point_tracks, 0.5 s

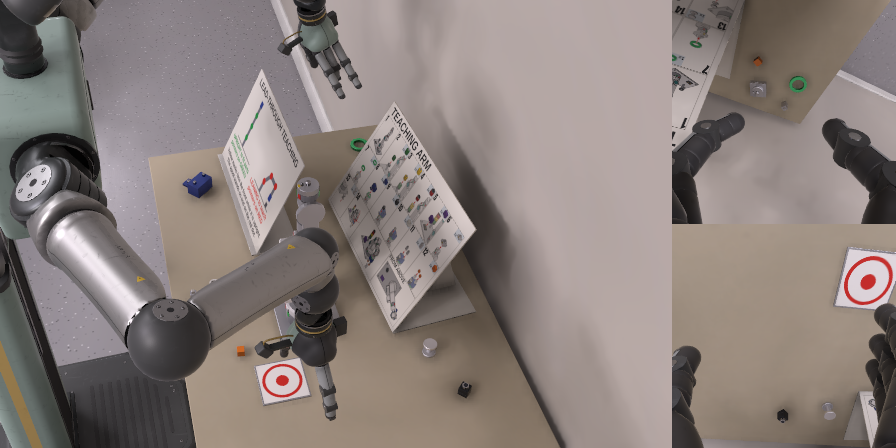R -40 262 1478, -3 70 71, -42 -65 63, 126, tips 0 -74 144, 23 72 147, 0 72 146, -23 72 147. L -27 -341 1917, 14 61 78, -58 -59 57, 58, tips 0 38 145, 23 -103 129, 0 -37 147, -23 -100 132. Base. Camera 1432, 3 -71 -71
0: (312.4, 333.4, 1.393)
1: (329.4, 410.1, 1.432)
2: (294.9, 344.6, 1.524)
3: (0.000, -0.074, 0.144)
4: (0.023, 0.072, 0.147)
5: (0.000, 0.072, 0.146)
6: (-0.023, 0.072, 0.147)
10: (314.0, 26.5, 1.823)
11: (312.8, 60.8, 1.939)
12: (332.8, 78.0, 1.895)
13: (0.000, 0.038, 0.145)
14: (0.023, -0.103, 0.129)
15: (0.000, -0.037, 0.147)
16: (-0.023, -0.100, 0.132)
base: (0.000, 0.000, 0.000)

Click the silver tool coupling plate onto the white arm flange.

0: (311.6, 333.7, 1.392)
1: (328.7, 410.3, 1.432)
2: (294.3, 344.9, 1.523)
3: (0.000, -0.074, 0.145)
10: (313.6, 26.2, 1.822)
11: (312.4, 60.4, 1.938)
12: (332.6, 77.7, 1.893)
13: (0.000, 0.039, 0.145)
15: (0.000, -0.038, 0.147)
16: (-0.023, -0.102, 0.129)
base: (0.101, 0.000, 0.000)
